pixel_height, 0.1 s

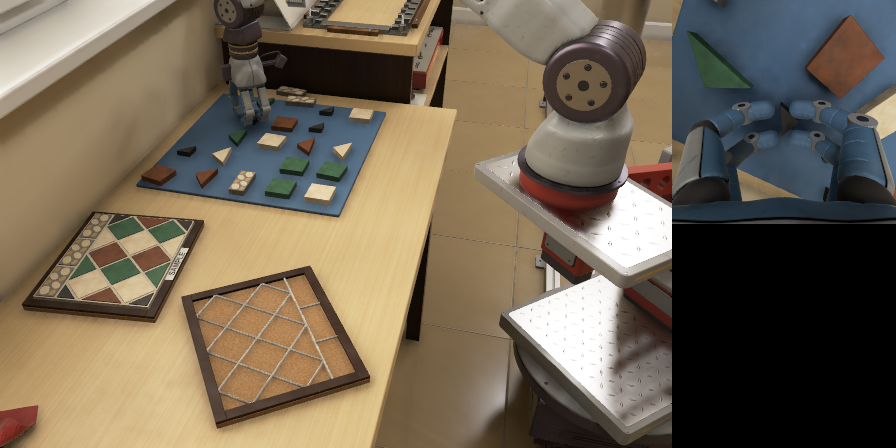R -190 657 1295, 1 100 0, 44 -1 -90, 14, tips 18 -17 130, 18 14 130, -18 14 130, -18 -14 130. Base. Camera 670, 0 59 81, 100 0 0

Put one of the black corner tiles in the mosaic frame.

R250119012500500500499t500501501i500502501m500502501r500498501 B500500500
